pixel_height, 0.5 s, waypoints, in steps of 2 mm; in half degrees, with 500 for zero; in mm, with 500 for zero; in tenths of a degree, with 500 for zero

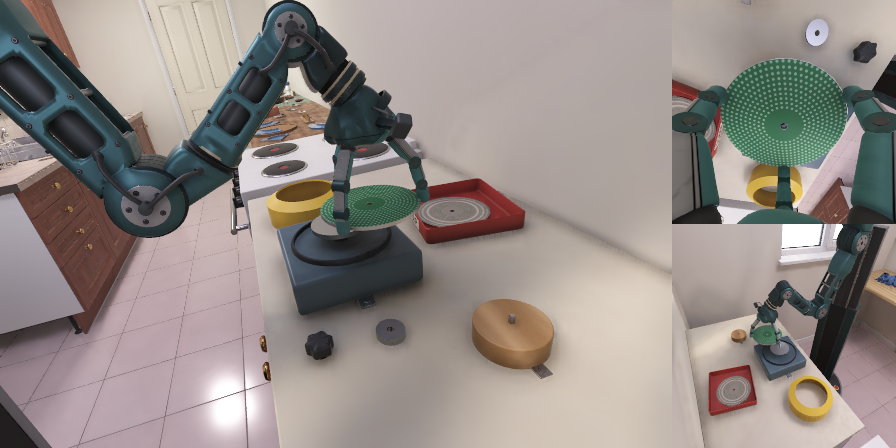R 18 215 495, 1 100 0, -100 1 0, 142, tips 0 -79 153, 69 40 152, -69 40 152. Base. Camera 1263, -7 45 89, 99 15 0

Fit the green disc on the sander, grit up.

R335195520500482500485t500513503i477489504m523490504 B500500500
